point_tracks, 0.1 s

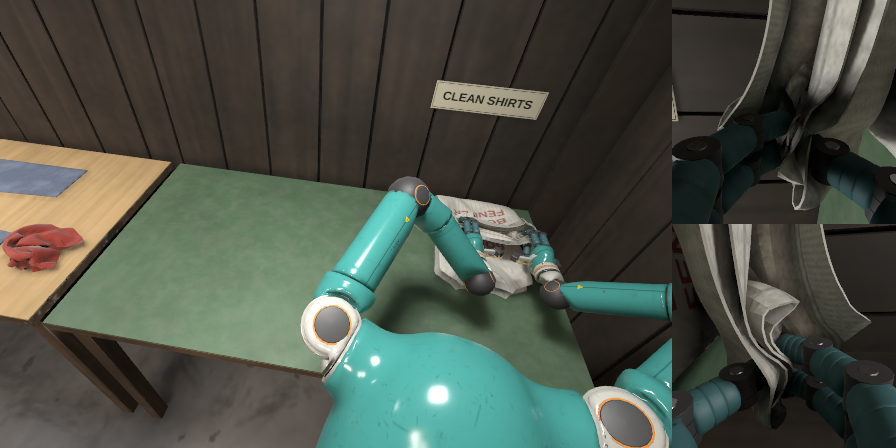R 576 36 1033, 15 -58 80, 7 -80 -60, 0, tips 0 -13 143, 12 2 147, -12 3 147. L 388 0 1043, 13 -61 78, -7 78 62, 1, tips 0 14 144, 12 -3 147, -12 -5 147. Base. Camera 1652, 5 -72 -69
0: (540.7, 262.2, 0.937)
1: (526.5, 237.7, 1.039)
2: (529.2, 232.5, 1.027)
3: (0.000, -0.013, 0.143)
4: (0.012, 0.002, 0.147)
5: (-0.012, 0.003, 0.147)
10: (470.6, 249.7, 0.949)
11: (462.7, 225.8, 1.049)
12: (464.7, 220.4, 1.037)
13: (0.000, 0.014, 0.144)
14: (0.012, -0.003, 0.147)
15: (-0.012, -0.005, 0.147)
base: (0.000, 0.000, 0.000)

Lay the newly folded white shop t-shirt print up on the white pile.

0: (540.2, 269.3, 0.935)
1: (526.2, 243.7, 1.036)
2: (529.0, 238.5, 1.024)
3: (0.000, 0.013, 0.129)
4: (0.012, -0.024, 0.131)
5: (-0.012, -0.021, 0.132)
10: (469.7, 256.6, 0.947)
11: (462.2, 231.5, 1.047)
12: (464.2, 226.4, 1.034)
13: (0.000, -0.016, 0.127)
14: (0.012, 0.023, 0.131)
15: (-0.012, 0.020, 0.131)
